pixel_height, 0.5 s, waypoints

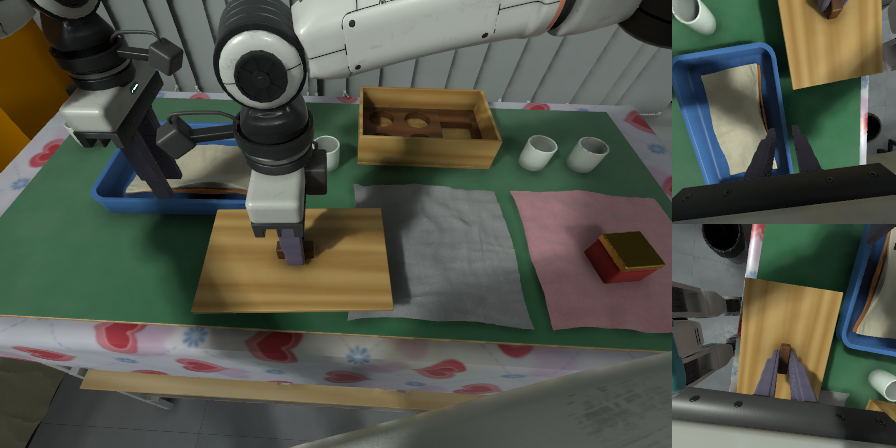R -54 376 240, 0 100 -1, -1 1 100, 18. L -254 360 349, 0 100 0, -2 0 -100, 30. Base. Head -12 53. Camera 458, 0 80 60, 100 0 0

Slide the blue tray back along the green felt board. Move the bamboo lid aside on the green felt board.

R264248081500500500495 L139171125500503500522 B500500500
